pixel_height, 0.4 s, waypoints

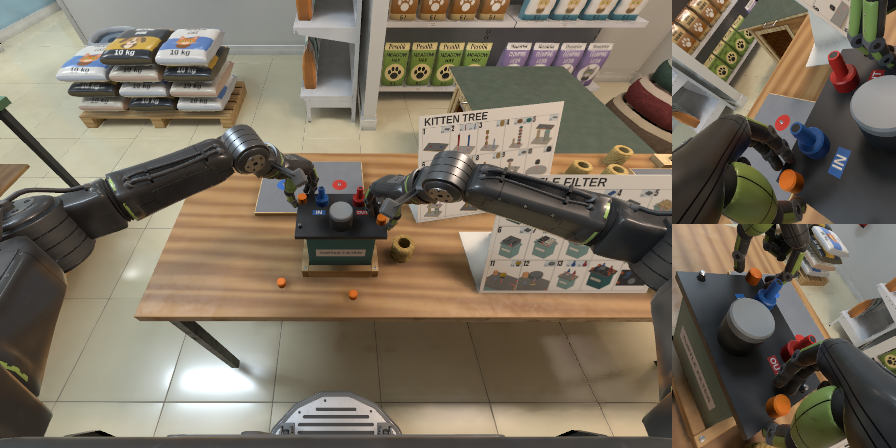R 103 503 408, 0 100 0, -57 0 82, 35, tips 15 22 125, 24 71 125, 6 72 125, -10 40 66, -21 39 59. L -82 504 475, 1 100 -1, -58 0 -82, 36, tips 15 -22 125, 24 -72 126, 6 -72 125, -10 -40 66, -21 -39 60. Base. Head 0 52. Camera 682, 0 79 61, 100 0 0

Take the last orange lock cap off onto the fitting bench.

R380217179500500500486t500509500i500493500m500493500r500500500l500500500 L301195178500500500486t500492500i500509500m500508500r500500500l500500500 B500500500
